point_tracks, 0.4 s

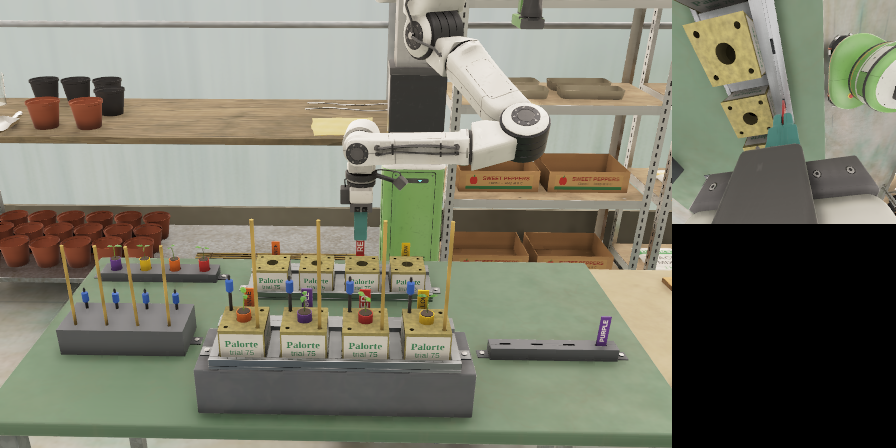R 56 23 1471, 0 91 41, 3 -41 91, 2. Base. Camera 738, 0 -91 -41
0: (360.1, 183.6, 1.422)
1: (359.5, 235.0, 1.461)
2: (359.5, 230.9, 1.481)
base: (0.000, 0.000, 0.000)

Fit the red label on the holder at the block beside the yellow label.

0: (361.9, 187.1, 1.425)
1: (361.2, 238.1, 1.465)
2: (361.1, 234.3, 1.483)
